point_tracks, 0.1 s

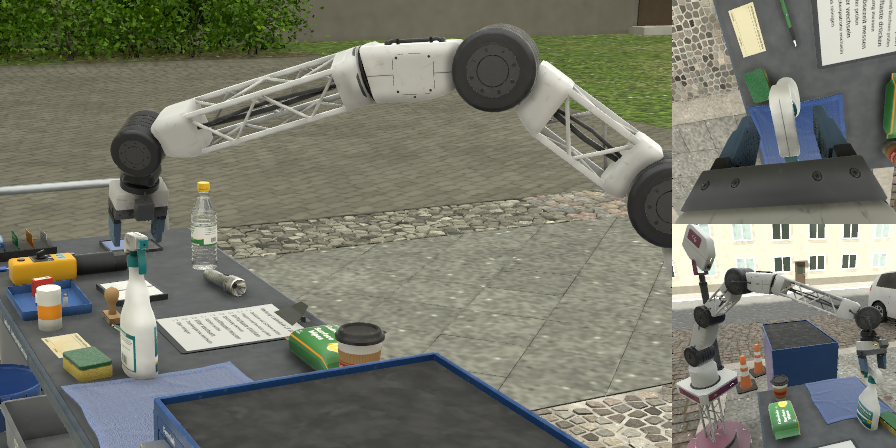R -366 18 2045, -16 84 52, 90 -9 42, 66. Camera 785, 1 -97 -24
0: (139.1, 176.0, 1.983)
1: (111.6, 235.1, 2.027)
2: (157.6, 230.6, 2.063)

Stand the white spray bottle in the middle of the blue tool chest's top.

0: (138.2, 185.1, 1.992)
1: (110.8, 243.7, 2.036)
2: (156.6, 239.1, 2.072)
